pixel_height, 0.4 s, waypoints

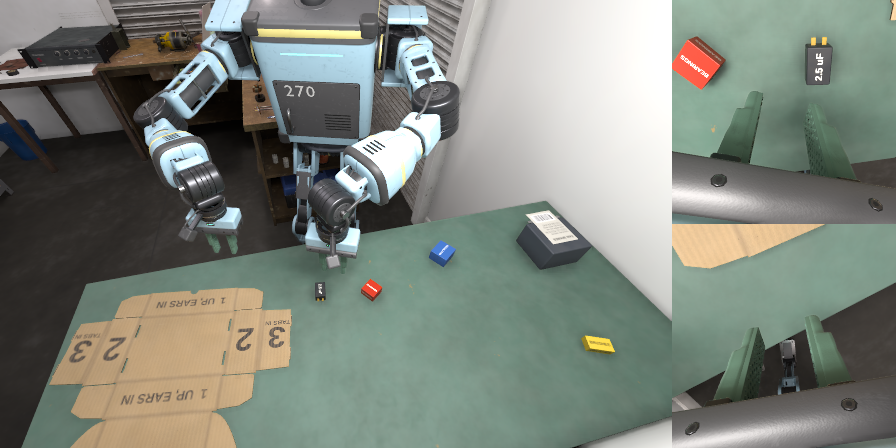R -292 600 479, -3 100 -5, -100 -3 7, 35. L -13 598 417, 0 100 -1, -98 0 21, 35. Base. Camera 701, -1 73 68, 100 1 0

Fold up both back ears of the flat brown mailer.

R225250093507515496500 L333265103500500500500 B500500500
